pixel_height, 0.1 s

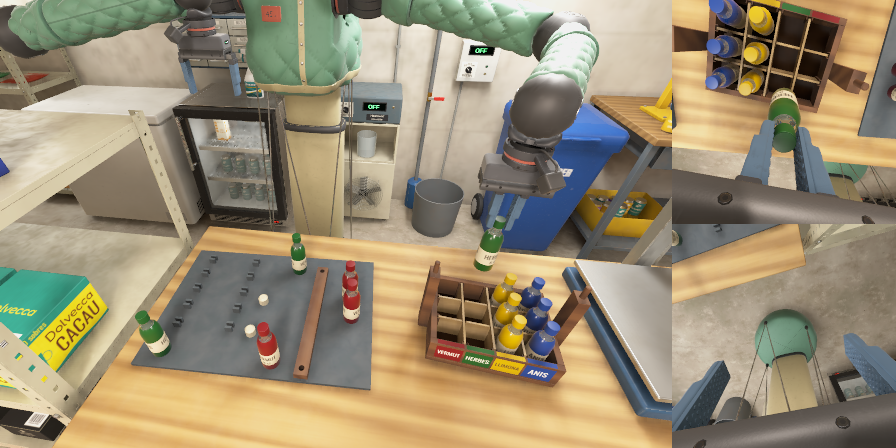R -308 244 856, 0 100 0, -98 0 18, 110. L 297 370 470, 0 100 0, -97 0 25, 20. Base. Camera 643, 0 62 78, 100 1 0

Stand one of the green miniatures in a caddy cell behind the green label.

R214088398500500500500 L503224263500500500480 B500500500
